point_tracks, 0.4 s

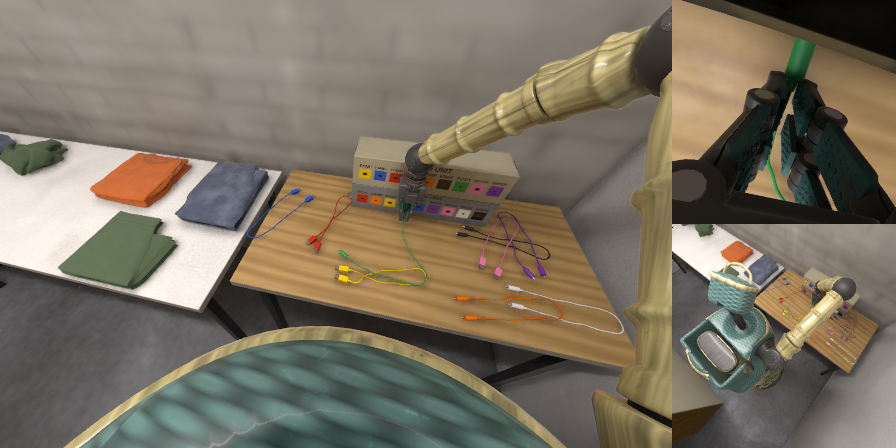R 248 -39 878, 1 66 75, 98 15 -14, 8. Base. Camera 702, 0 -66 -76
0: (410.9, 186.8, 0.787)
1: (399.5, 211.7, 0.880)
2: (407.4, 212.8, 0.876)
base: (0.000, 0.000, 0.000)

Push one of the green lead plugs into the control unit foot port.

0: (410.9, 184.8, 0.795)
1: (399.5, 209.5, 0.888)
2: (407.5, 210.6, 0.884)
